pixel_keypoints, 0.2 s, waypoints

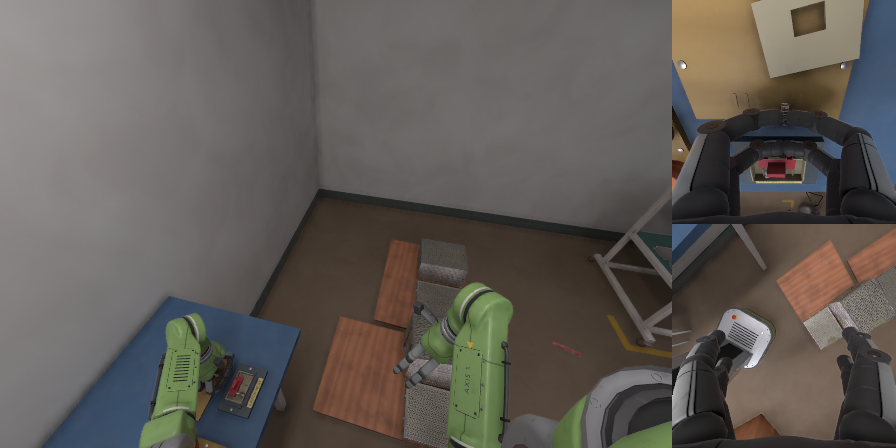R 209 319 667, -20 67 72, 74 -38 55, 126, tips 18 -74 147, 18 74 147, -18 74 147, -18 -74 147. L -340 450 807, 5 77 64, 27 -63 73, 3, tips 18 10 131, 18 -9 131, -18 -6 129, -18 6 130. Base. Camera 1690, 0 -76 -65

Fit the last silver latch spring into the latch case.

R608667499566725500600667500 L371695473386719474384727481t500494496i500509494m500507496r500494497 B500500500
